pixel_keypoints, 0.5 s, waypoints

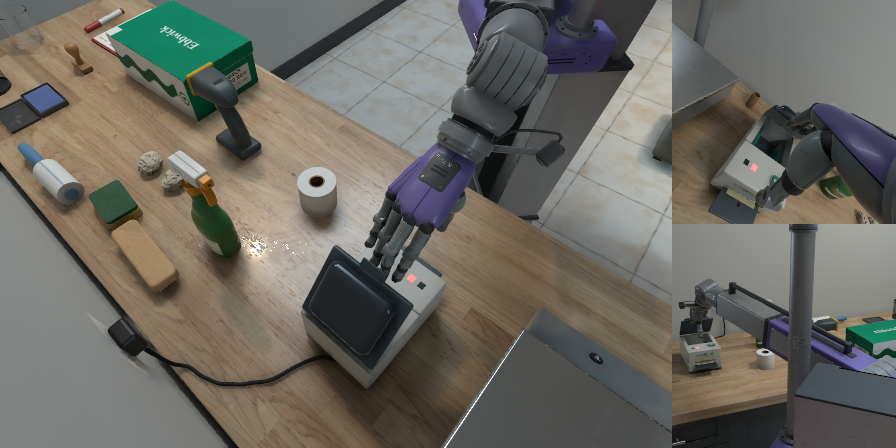R 110 31 535, -6 65 76, -67 53 -51, 93, tips 15 -10 122, 21 103 119, 4 108 122, -13 109 118, -28 102 98. Camera 643, -3 -57 -82

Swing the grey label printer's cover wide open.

R569463357576528389518613375t500500500m500497501r500498501
